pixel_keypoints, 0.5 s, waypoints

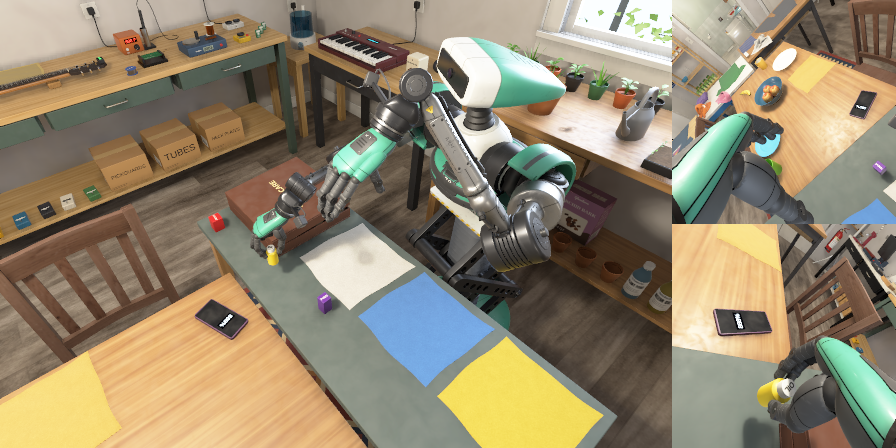R -182 77 1144, 3 74 68, -98 17 -14, 24, tips 15 26 124, 23 65 125, 6 65 125, -10 43 56, -22 41 51. L 30 -48 743, 3 73 68, 89 -33 31, 96, tips 15 12 123, 21 -106 124, 4 -106 125, -13 -107 122, -28 -104 102. Base. Camera 1717, -4 -73 -68

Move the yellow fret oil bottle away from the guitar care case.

R454513476463557480454563476t501511497i499494498m500494498r500500500l500500500 L515374500542445500487474500 B500500501
